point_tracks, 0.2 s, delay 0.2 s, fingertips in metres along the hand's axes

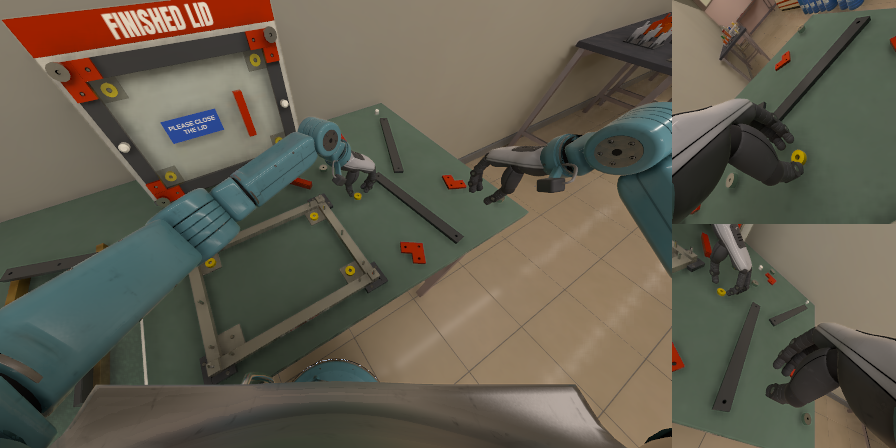R 321 -69 489, 0 57 82, -31 -78 55, 22, tips 15 28 125, 24 65 126, 6 65 125. L 64 -97 638, 0 57 82, -87 40 -28, 28, tips 15 -25 125, 24 -68 125, 7 -69 125. Base. Head 0 55. Camera 500, 0 -57 -82
0: (518.9, 144.0, 0.390)
1: (488.7, 198.4, 0.477)
2: (475.7, 184.8, 0.500)
3 thumb: (0.015, 0.028, 0.125)
4 index: (0.024, 0.065, 0.126)
5 middle: (0.006, 0.065, 0.125)
10: (361.6, 153.9, 0.540)
11: (350.2, 191.9, 0.631)
12: (364.5, 185.7, 0.645)
13 thumb: (0.015, -0.025, 0.125)
14 index: (0.024, -0.068, 0.125)
15 middle: (0.007, -0.069, 0.125)
base: (0.000, 0.000, 0.000)
head: (-0.001, 0.961)

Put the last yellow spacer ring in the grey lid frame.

0: (519.0, 143.9, 0.390)
1: (488.8, 198.4, 0.477)
2: (475.7, 184.7, 0.500)
10: (361.6, 155.9, 0.545)
11: (350.4, 193.3, 0.636)
12: (364.5, 187.2, 0.650)
15 middle: (0.006, -0.069, 0.125)
head: (0.001, 0.961)
